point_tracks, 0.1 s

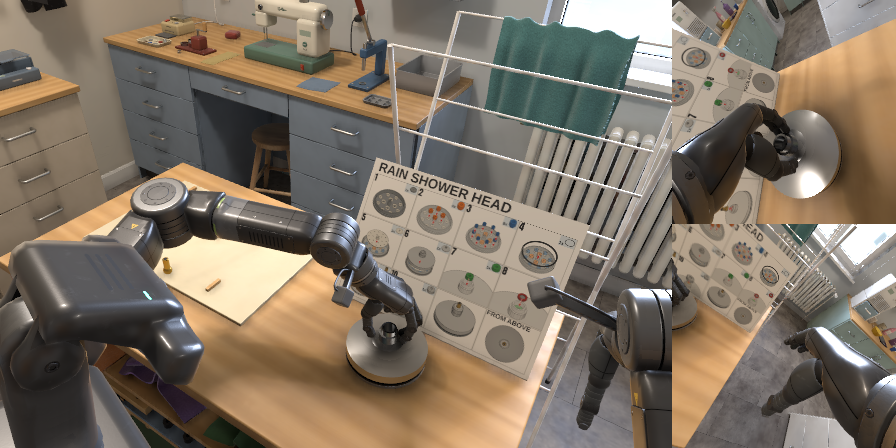R 314 192 597, -4 81 58, 55 -47 69, 96, tips 15 -12 123, 21 106 124, 4 106 125, -13 107 122, -28 104 102. L 94 200 902, -4 80 60, -100 -7 3, 41, tips 15 -18 124, 23 -75 125, 6 -75 125, -10 -41 62, -22 -41 55. Base. Camera 748, 3 -81 -58
0: (632.2, 311.3, 0.527)
1: (584.4, 416.9, 0.557)
2: (602.1, 350.2, 0.637)
3: (0.015, -0.012, 0.123)
4: (0.021, 0.106, 0.124)
5: (0.004, 0.106, 0.125)
6: (-0.013, 0.107, 0.122)
7: (-0.028, 0.104, 0.102)
10: (393.7, 284.3, 0.831)
11: (369.7, 330.6, 0.903)
12: (403.2, 333.2, 0.901)
13: (0.015, -0.018, 0.124)
14: (0.023, -0.075, 0.125)
15: (0.006, -0.075, 0.125)
16: (-0.010, -0.041, 0.062)
17: (-0.022, -0.041, 0.055)
base: (0.000, 0.000, 0.000)

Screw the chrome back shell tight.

0: (631.9, 311.4, 0.527)
1: (584.3, 417.1, 0.557)
2: (602.0, 350.3, 0.637)
10: (393.6, 283.9, 0.830)
11: (370.9, 335.8, 0.892)
12: (402.3, 328.4, 0.909)
13: (0.014, -0.018, 0.124)
14: (0.023, -0.076, 0.126)
15: (0.006, -0.076, 0.126)
16: (-0.010, -0.041, 0.064)
17: (-0.021, -0.040, 0.059)
